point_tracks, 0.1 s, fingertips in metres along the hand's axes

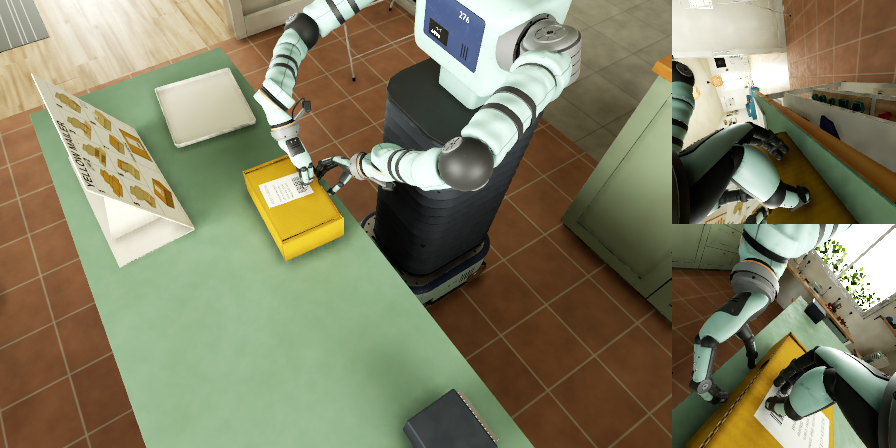R -79 -113 1131, 1 57 82, 47 73 -51, 14, tips 13 26 105, 18 52 106, 4 52 106. L -33 -100 1180, -69 62 38, 38 75 -54, 49, tips 13 -9 104, 17 -70 105, 4 -70 105. Base. Camera 1775, -1 -56 -83
0: (299.2, 141.7, 1.032)
1: (299.8, 172.0, 1.139)
2: (305.8, 181.5, 1.122)
3 thumb: (0.013, 0.026, 0.105)
4 index: (0.018, 0.052, 0.106)
5 middle: (0.004, 0.052, 0.106)
10: (355.2, 151.4, 1.135)
11: (327.1, 193.1, 1.162)
12: (317.2, 174.2, 1.199)
13 thumb: (0.013, -0.009, 0.104)
14 index: (0.017, -0.070, 0.105)
15 middle: (0.004, -0.070, 0.105)
base: (0.000, 0.000, 0.000)

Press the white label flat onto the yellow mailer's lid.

0: (298.4, 143.8, 1.037)
1: (299.1, 173.7, 1.144)
2: (305.0, 183.1, 1.127)
3 thumb: (0.012, 0.025, 0.105)
4 index: (0.018, 0.051, 0.105)
5 middle: (0.004, 0.052, 0.107)
10: (355.2, 151.4, 1.135)
11: (327.1, 193.0, 1.162)
12: (317.3, 174.3, 1.199)
14 index: (0.018, -0.070, 0.105)
